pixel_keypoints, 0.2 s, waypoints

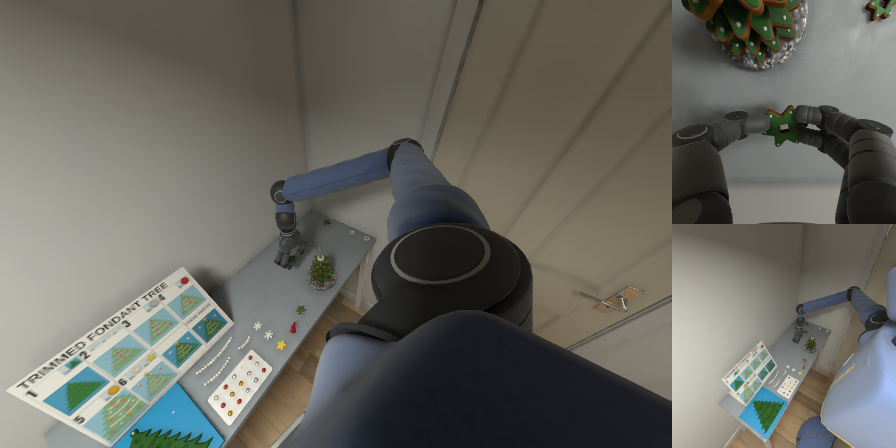R -193 167 1019, -1 74 68, -58 54 -60, 30, tips 0 -28 158, 15 21 159, -15 28 160. Base. Head -55 43. Camera 898, 0 -73 -68

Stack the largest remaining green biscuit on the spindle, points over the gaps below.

R454513449461539449455546458t500505498i500499499m500493498 B500500500
